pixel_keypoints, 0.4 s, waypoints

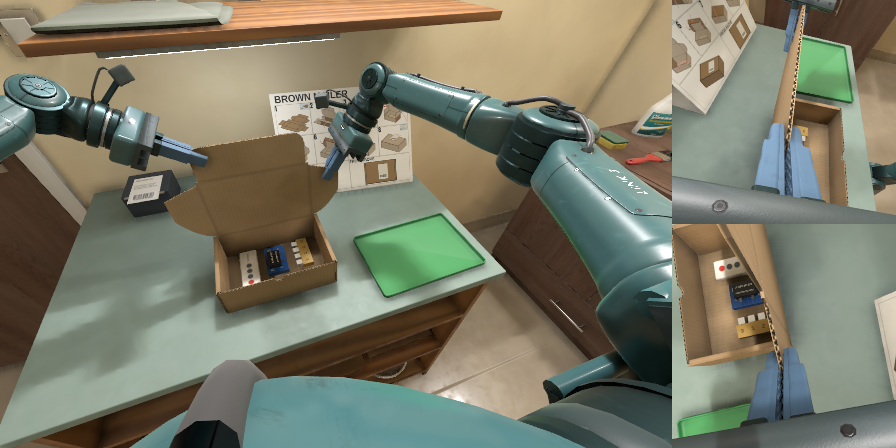R -19 -115 633, -49 71 51, -31 -68 66, 2. L -250 -120 514, 78 22 59, 32 68 -66, 2. Base. Head -18 45. Camera 563, 0 -71 -71

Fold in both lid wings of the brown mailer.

R518353500492426504490420497 L281387454364417494363406477 B500500500 E501500
